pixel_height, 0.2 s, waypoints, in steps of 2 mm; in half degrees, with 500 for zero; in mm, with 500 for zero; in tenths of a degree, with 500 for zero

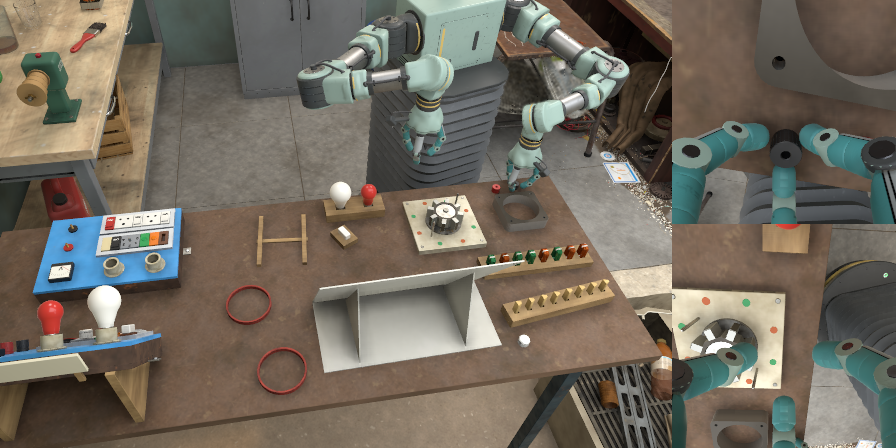R 226 899 1099, -1 100 2, 32 -1 95, 46, tips 0 -30 147, 28 16 146, -26 15 147. L 548 1084 1180, 0 100 0, -64 0 -77, 26, tips 0 22 147, 18 -10 147, -18 -10 147. Base. Camera 1903, 0 73 68, 100 -1 0

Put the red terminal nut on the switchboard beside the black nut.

R418151502500500500493t500504500i496498500m504498500 L515182409500500500490t500495500i495503500m506503500 B500500500
